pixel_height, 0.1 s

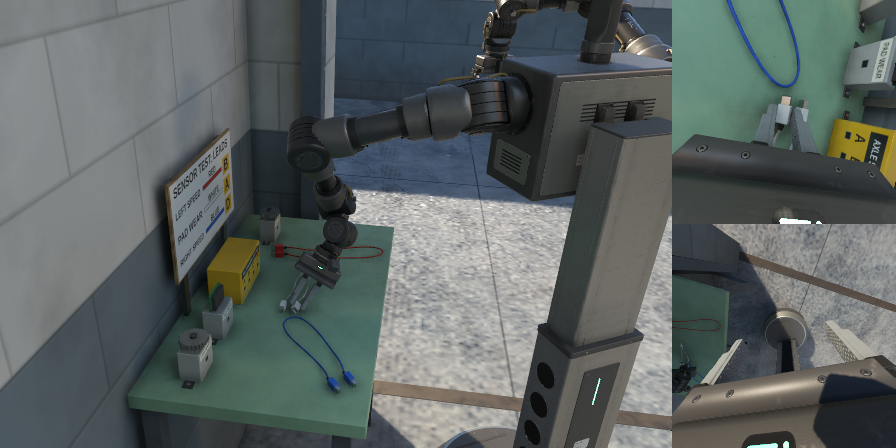R 484 433 1790, 0 100 0, 93 0 36, 110. L -72 846 1262, -49 80 -35, -87 -47 14, 21. Camera 869, 1 44 90, 100 -3 0

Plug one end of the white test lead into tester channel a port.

R489095436 L297302019498500482501
